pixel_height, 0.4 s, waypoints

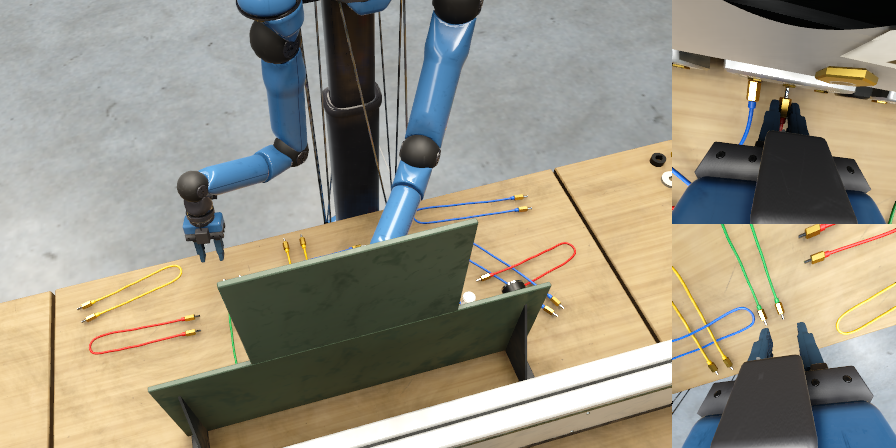R -400 1340 848, 2 96 -26, -100 0 -7, 37. L 46 1405 625, 9 92 -39, -97 -1 -24, 15. Base. Camera 1473, -5 82 57, 100 6 0

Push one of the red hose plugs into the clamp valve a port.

R211254133 L387345069500499499485 B500500500
